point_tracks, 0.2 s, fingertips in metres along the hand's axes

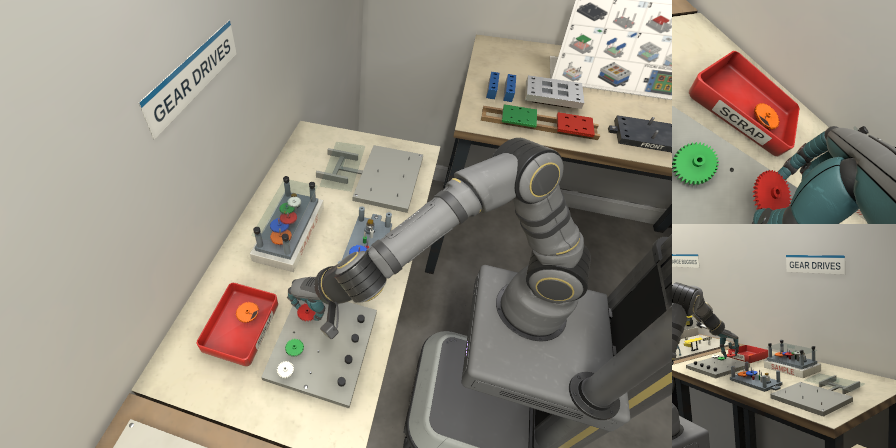R -57 170 830, 1 65 76, -84 -40 36, 19, tips 13 17 104, 13 60 105, 6 37 55. Base. Camera 791, -1 -66 -75
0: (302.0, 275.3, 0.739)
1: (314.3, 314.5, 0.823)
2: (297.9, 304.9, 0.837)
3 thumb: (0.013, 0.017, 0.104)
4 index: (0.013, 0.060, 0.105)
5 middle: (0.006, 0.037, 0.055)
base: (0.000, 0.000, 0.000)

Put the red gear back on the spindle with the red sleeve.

0: (320.2, 247.2, 0.754)
1: (327.4, 286.8, 0.840)
2: (317.3, 281.2, 0.849)
3 thumb: (0.014, 0.033, 0.100)
4 index: (0.015, 0.044, 0.101)
5 middle: (0.006, 0.037, 0.053)
